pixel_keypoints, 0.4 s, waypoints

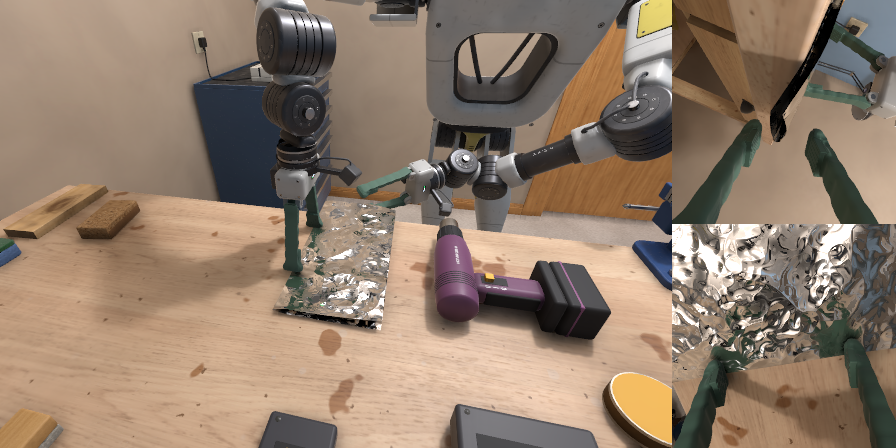R -60 34 625, 1 83 56, -22 55 -81, 122. L 66 -52 748, -92 32 -21, -6 -66 -75, 47. Camera 391, -1 -83 -56

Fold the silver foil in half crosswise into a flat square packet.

R463441500 L567451482520461481520489476
